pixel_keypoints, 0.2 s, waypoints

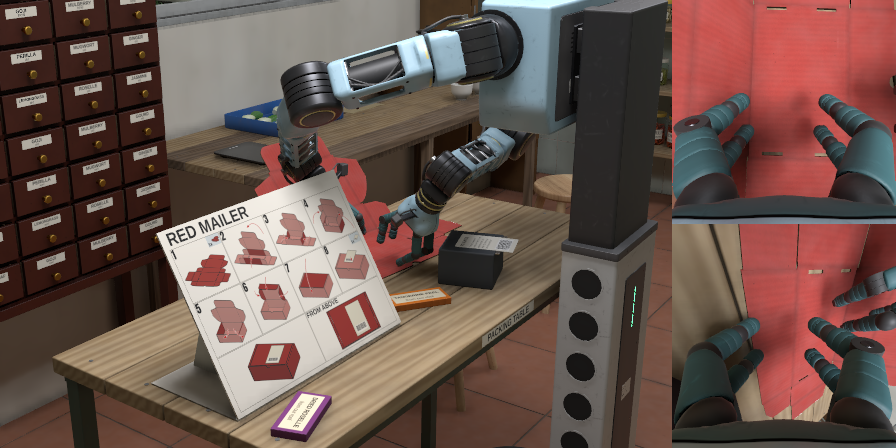R 126 47 1961, -40 65 65, -60 -72 34, 46, tips 19 -31 132, 19 31 131, -19 30 131, -19 -30 131. L 13 16 2045, 39 66 65, 73 21 -65, 66, tips 18 41 131, 19 -41 131, -19 -41 131, -19 41 131. Base. Camera 739, -1 -94 -33

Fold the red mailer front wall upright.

R582479504572561499549526503t500500499i500500500m500500499r500500500 L485455498523519497492505500t500500500i500500500m500500500
